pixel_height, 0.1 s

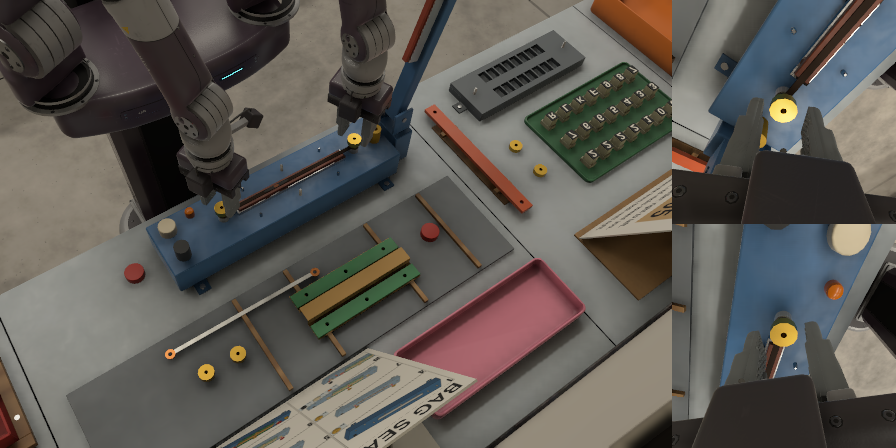R -149 866 555, -1 100 0, -88 -1 48, 37. L 74 866 707, -1 100 1, -88 -1 48, 36. Base. Camera 973, 4 86 51, 100 -5 0

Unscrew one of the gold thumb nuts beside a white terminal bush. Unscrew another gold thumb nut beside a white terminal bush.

R221205092500500500500 L354136092500500500500 B500500500
